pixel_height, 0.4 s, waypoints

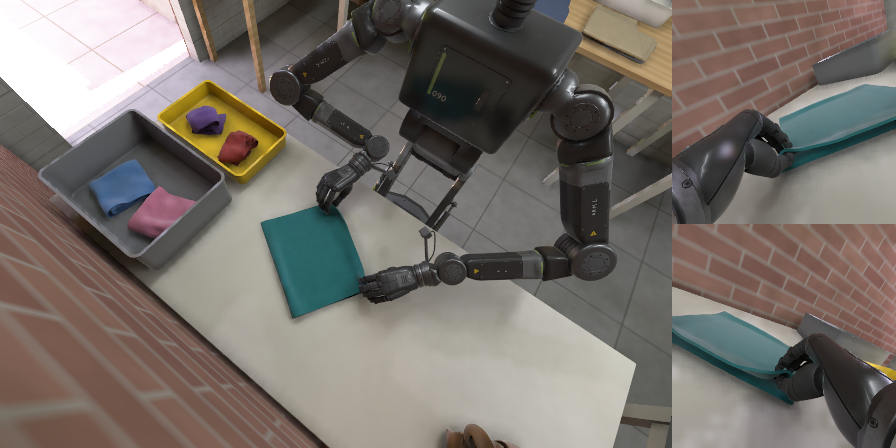R 43 862 455, -30 82 -49, -76 -52 -39, 2, tips 14 41 123, 22 58 126, 4 58 125, -12 57 121, -28 59 109. L 143 861 232, -58 81 6, 77 52 36, 4, tips 15 -38 124, 21 -57 126, 4 -57 125, -12 -56 122, -27 -58 109. Base. Camera 892, 6 90 42, 100 -7 0

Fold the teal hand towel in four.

R329207030500500500516t501490502i497507499m500506500r500506500l500506500 L366280031500500500512t500508500i500494499m500494500r500493500l500492500 B500500500
